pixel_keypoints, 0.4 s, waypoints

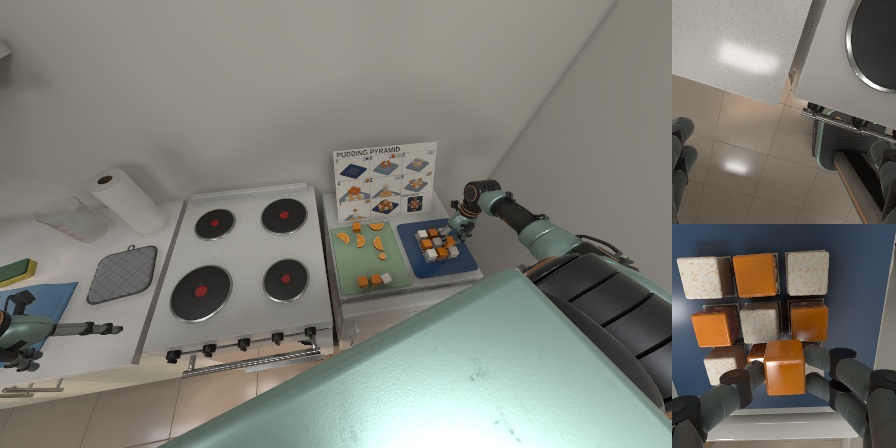R 423 59 832, -1 65 76, 99 -11 10, 26, tips 0 -21 145, 12 22 146, -12 22 146. L -567 262 485, 0 59 81, 91 -33 24, 126, tips 0 75 145, 12 -74 147, -12 -74 147. Base. Head -24 54. Camera 790, 0 -59 -81

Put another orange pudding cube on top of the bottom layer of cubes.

R624493510607525510615523508t500503499i500497499m500498499 L174662500 B500501500
